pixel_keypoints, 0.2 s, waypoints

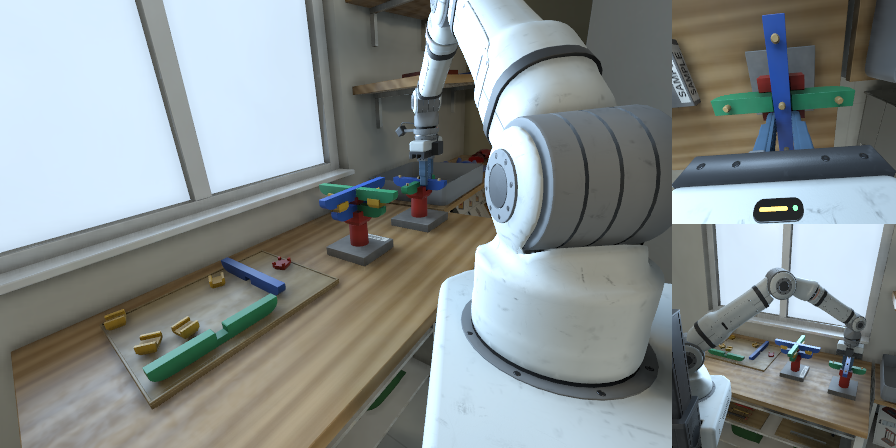R 271 -132 941, 10 93 36, 67 -33 66, 19. Base. Camera 371, -11 -93 -35

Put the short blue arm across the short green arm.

R589374502587436508591434495 B500500500
